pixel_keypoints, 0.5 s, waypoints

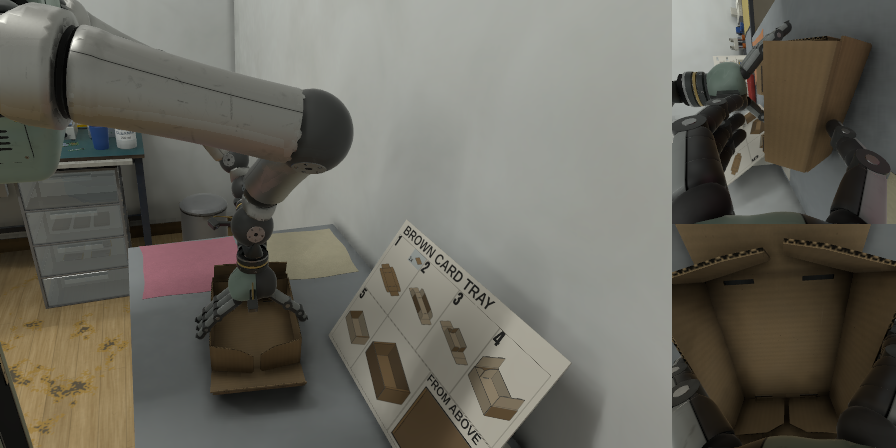R -169 210 954, -8 89 45, -97 4 -24, 126, tips 0 -102 125, 23 102 128, 0 102 128, -23 105 127. L -189 90 1049, 16 78 -60, -15 62 77, 95, tips 0 59 144, 23 -54 147, 0 -54 147, -23 -54 147. Base. Camera 670, 8 -89 -45

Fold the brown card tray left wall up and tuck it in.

R416581501452650501380660502t500505504i500498502m500500500r500498501 L413497497415579494416539499t500495500i500499500m500500500r500499500 B500500500
